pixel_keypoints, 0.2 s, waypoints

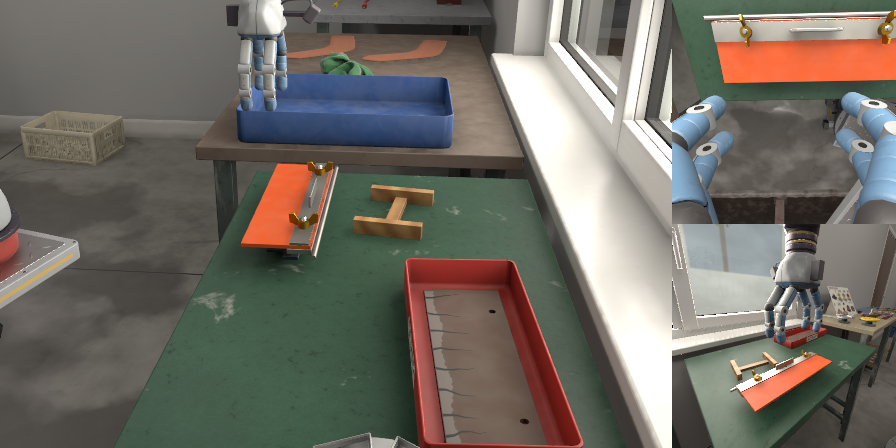R -113 -211 1230, 1 91 42, -9 42 -90, 99, tips 18 -58 147, 18 58 147, -18 58 147, -18 -57 147. Base. Camera 532, 0 -91 -42

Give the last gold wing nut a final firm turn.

done
